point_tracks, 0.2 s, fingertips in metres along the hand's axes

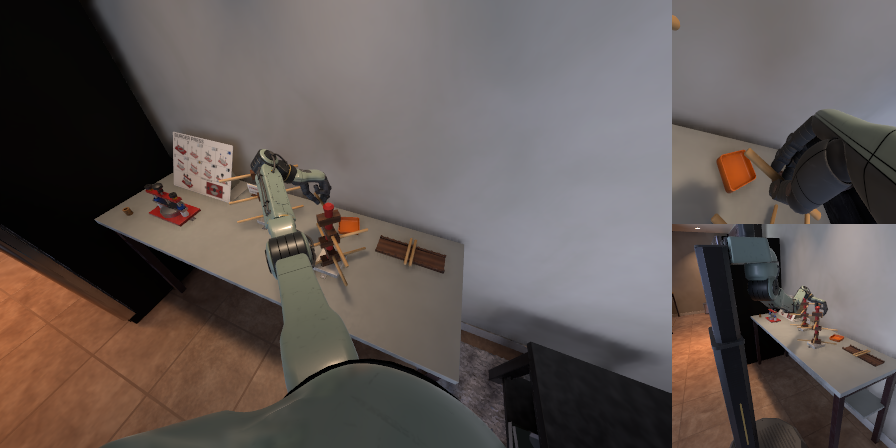R -60 -102 892, 32 71 63, 83 -53 18, 7, tips 19 38 149, 31 65 150, 8 63 150, -13 51 68. Base. Head 23 46. Camera 798, 0 -70 -72
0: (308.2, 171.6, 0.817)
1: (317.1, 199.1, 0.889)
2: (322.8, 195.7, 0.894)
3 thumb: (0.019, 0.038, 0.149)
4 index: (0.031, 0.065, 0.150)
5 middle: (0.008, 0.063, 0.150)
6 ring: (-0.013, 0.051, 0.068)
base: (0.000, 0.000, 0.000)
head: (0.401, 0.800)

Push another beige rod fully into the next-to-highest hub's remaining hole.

0: (301.3, 178.0, 0.809)
1: (313.7, 202.9, 0.887)
2: (318.0, 200.3, 0.888)
3 thumb: (0.020, 0.049, 0.146)
4 index: (0.029, 0.059, 0.148)
5 middle: (0.007, 0.056, 0.147)
